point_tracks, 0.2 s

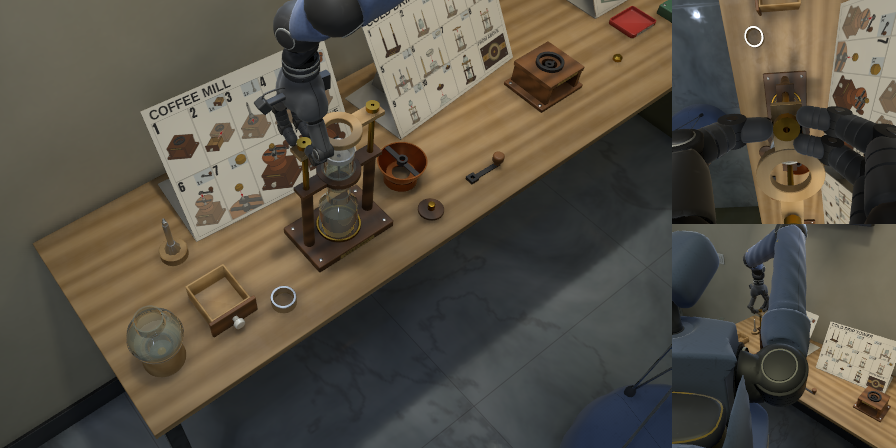R -54 -136 1295, 0 59 80, -50 -69 51, 20, tips 0 -22 159, 15 21 160, -15 21 160. Base. Camera 2059, 0 -59 -81
0: (301.8, 96.2, 1.198)
1: (309.8, 153.3, 1.284)
2: (298.8, 138.7, 1.305)
3: (0.000, -0.022, 0.159)
4: (0.015, 0.021, 0.160)
5: (-0.015, 0.021, 0.160)
base: (0.000, 0.000, 0.000)

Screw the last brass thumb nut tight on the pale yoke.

0: (301.4, 96.6, 1.200)
1: (308.1, 152.8, 1.287)
2: (300.0, 139.9, 1.305)
3: (0.000, -0.021, 0.159)
4: (0.015, 0.018, 0.160)
5: (-0.015, 0.016, 0.160)
